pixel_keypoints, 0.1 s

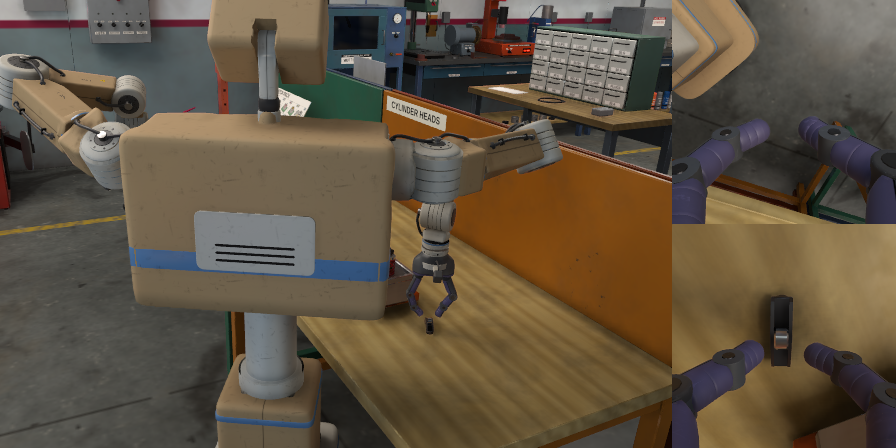R 214 198 1429, -2 93 37, -100 -5 6, 26, tips 0 -21 146, 0 21 147. L -447 9 1436, -3 93 37, -77 -25 58, 18, tips 0 18 146, 0 -17 146. Base. Camera 750, 3 -93 -37

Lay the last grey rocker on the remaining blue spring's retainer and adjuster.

R596567504601637504584636503t500501500i500497499 L302430500301500501313509499t500499500i500500500 B500500500
